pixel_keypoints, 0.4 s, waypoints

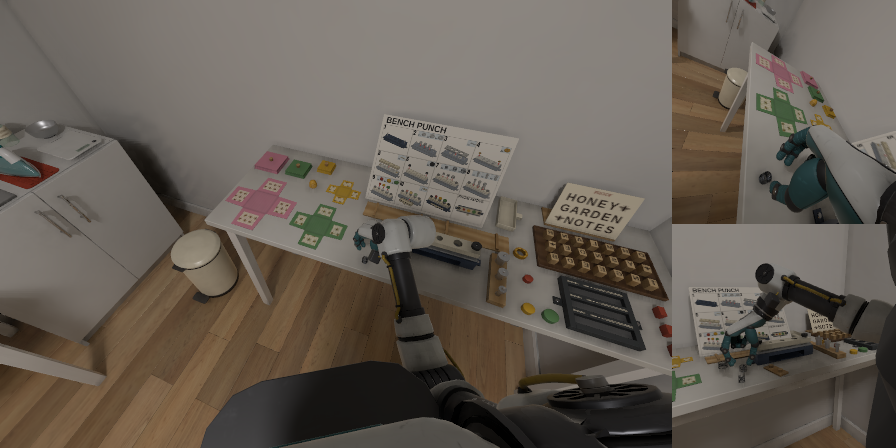R 91 79 783, -3 61 79, -64 -62 45, 30, tips 15 25 124, 24 69 126, 6 69 125, -10 40 66, -22 39 60. Base. Camera 1517, 0 -64 -77

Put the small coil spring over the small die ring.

R534513536535556529522537533t500500500i500499500m500500500r499500499l500500500 B500500500
